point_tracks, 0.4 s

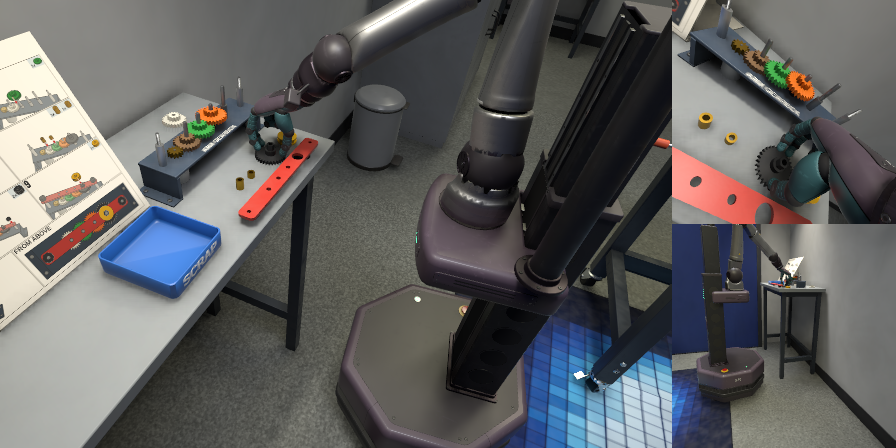R -133 -158 903, -10 72 68, -92 -34 22, 38, tips 15 20 125, 24 73 125, 6 73 125, -10 41 62, -21 39 57. Base. Camera 1357, 10 -73 -68
0: (270.1, 91.1, 0.821)
1: (282.6, 149.9, 0.896)
2: (257.4, 141.4, 0.909)
3: (0.015, 0.020, 0.125)
4: (0.024, 0.073, 0.125)
5: (0.006, 0.073, 0.125)
6: (-0.010, 0.041, 0.062)
7: (-0.021, 0.039, 0.057)
base: (0.000, 0.000, 0.000)

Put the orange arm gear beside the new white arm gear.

0: (270.8, 83.1, 0.811)
1: (283.4, 143.3, 0.886)
2: (257.9, 134.8, 0.899)
3: (0.015, 0.019, 0.125)
5: (0.006, 0.074, 0.125)
6: (-0.010, 0.041, 0.066)
7: (-0.021, 0.039, 0.059)
